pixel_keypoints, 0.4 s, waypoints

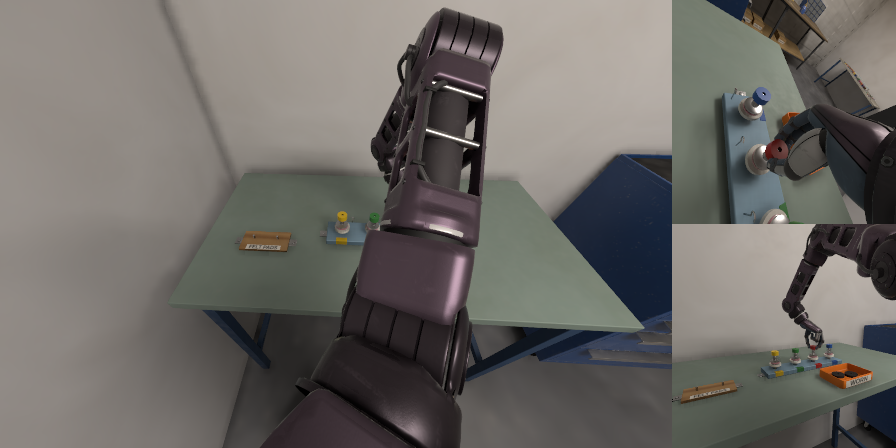R 197 -18 618, 0 70 72, 68 53 -51, 20, tips 14 20 104, 20 54 106, 4 52 105, -9 35 48, -18 36 43. Base. Head -61 46. Camera 1370, 0 -69 -72

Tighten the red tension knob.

R581435503567484499572492507t502518495i498488496m500492497r500501499l500500500 B500500500
